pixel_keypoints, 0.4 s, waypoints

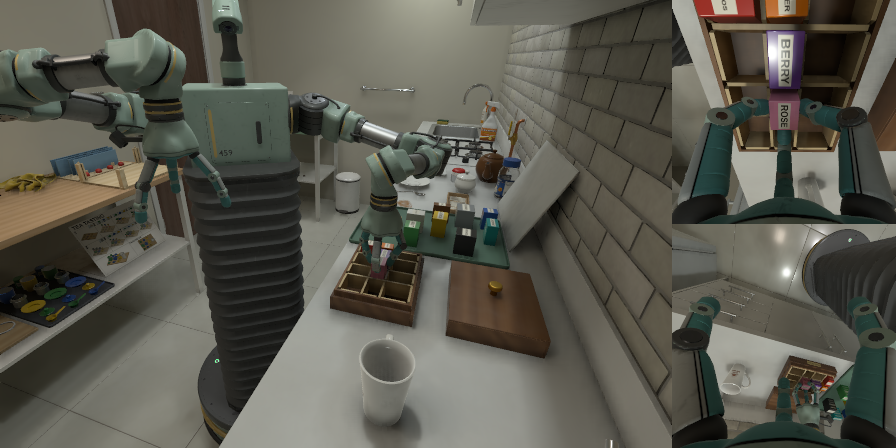R -293 -45 650, -1 90 44, 49 -38 79, 142, tips 0 -82 146, 71 41 146, -71 41 146. L 104 93 827, 0 88 47, 98 -10 19, 32, tips 0 26 146, 21 -12 146, -19 -10 146. Base. Camera 533, 1 -90 -44

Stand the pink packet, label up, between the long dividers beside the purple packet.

R334368500309485504378446497t500500500i500500500m500500500 L545497507549561505535563509t501490496i493509496m502501499 B500500500
